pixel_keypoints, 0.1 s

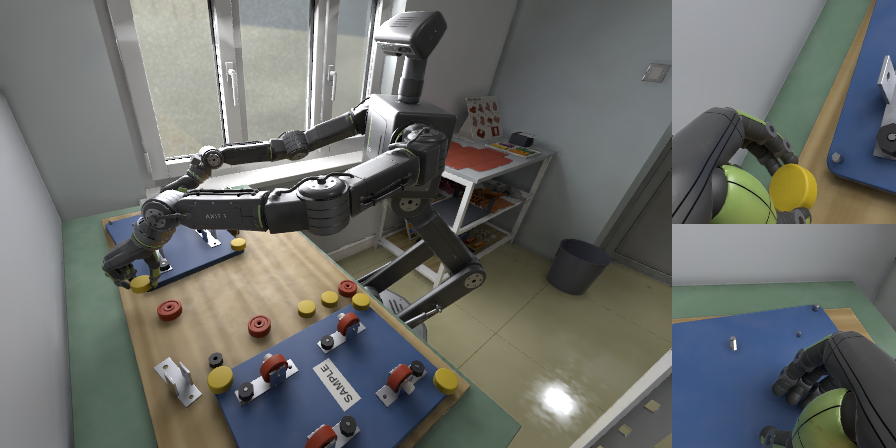R -505 -19 946, -3 100 4, -99 -2 -17, 27, tips 15 26 125, 21 67 125, 4 68 125, -12 67 121, -28 70 109. L -435 127 674, -8 85 52, 100 6 6, 34, tips 16 -21 124, 24 -70 125, 6 -70 125, -10 -42 56, -22 -42 51. Base. Camera 565, 8 -85 -52

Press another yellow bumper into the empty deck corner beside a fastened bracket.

R340439511347496509334496511t500500500i500499500m500499500r496520505l500500500 L288506533311573529294571532t503470490i498515496m500516494r500500500l500500500 B500500500
